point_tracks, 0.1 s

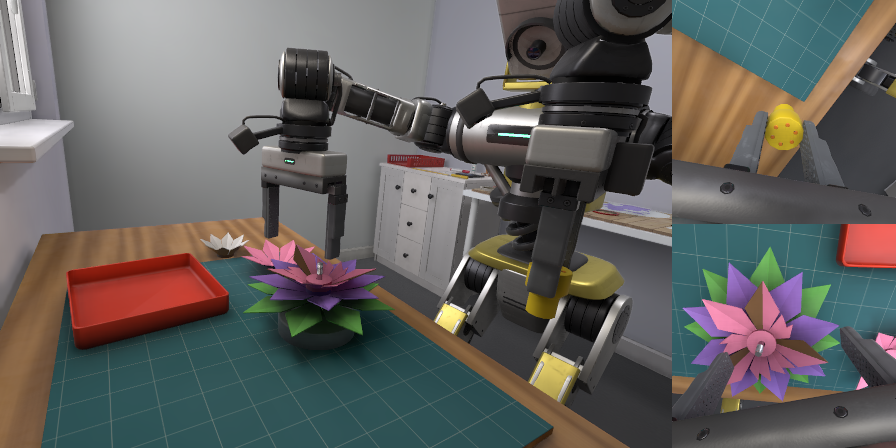R -50 20 514, -6 96 27, -78 -21 59, 105. L 183 43 321, -7 96 27, 66 -16 74, 32. Base. Camera 1057, 7 -96 -26
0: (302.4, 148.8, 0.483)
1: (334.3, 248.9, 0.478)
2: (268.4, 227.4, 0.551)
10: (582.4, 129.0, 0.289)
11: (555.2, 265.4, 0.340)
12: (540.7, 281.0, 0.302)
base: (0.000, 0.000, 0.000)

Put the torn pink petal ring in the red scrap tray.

0: (313.3, 152.7, 0.463)
1: (347.3, 256.9, 0.459)
2: (275.3, 233.9, 0.530)
10: (582.6, 128.8, 0.289)
11: (551.3, 269.4, 0.329)
12: (545.4, 275.7, 0.313)
